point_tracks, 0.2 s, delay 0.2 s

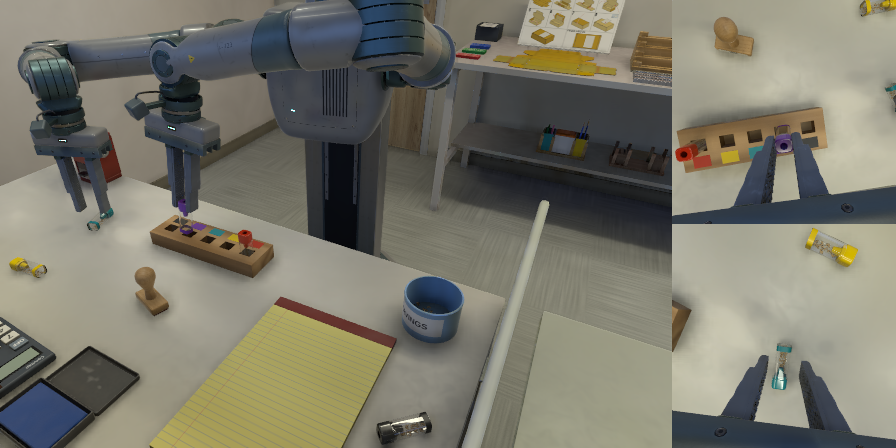R -510 -39 941, -1 86 52, -99 -6 9, 42. L -285 -42 851, -13 85 50, -89 -32 31, 21. Base. Camera 531, 1 -84 -54
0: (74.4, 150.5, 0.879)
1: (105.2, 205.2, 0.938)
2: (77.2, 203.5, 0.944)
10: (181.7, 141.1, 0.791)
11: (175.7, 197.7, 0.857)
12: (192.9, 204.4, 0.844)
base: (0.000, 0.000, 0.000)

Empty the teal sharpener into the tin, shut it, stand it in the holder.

0: (75.3, 150.9, 0.879)
1: (106.0, 205.5, 0.938)
2: (78.0, 203.8, 0.944)
10: (182.7, 141.2, 0.790)
11: (181.0, 199.5, 0.854)
12: (189.3, 202.8, 0.847)
